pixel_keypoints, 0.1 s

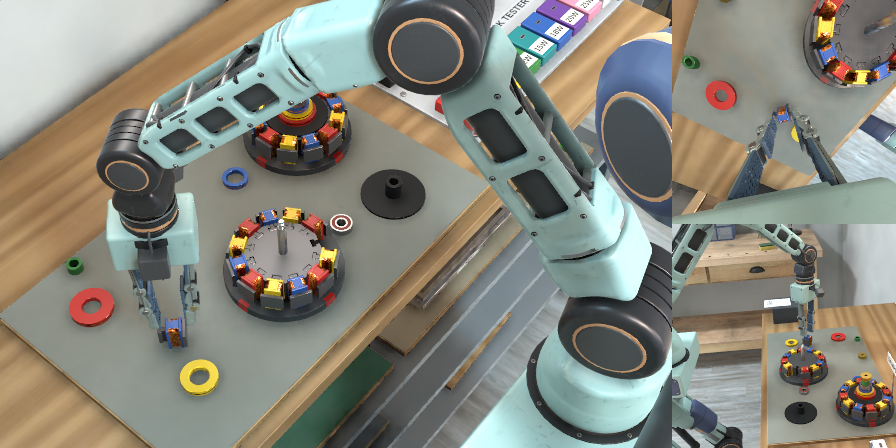R -203 105 1237, 0 64 77, 99 -9 7, 30. Base. Camera 1106, 0 -64 -77

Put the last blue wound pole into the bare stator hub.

R323543507315634506356629507 B500500500
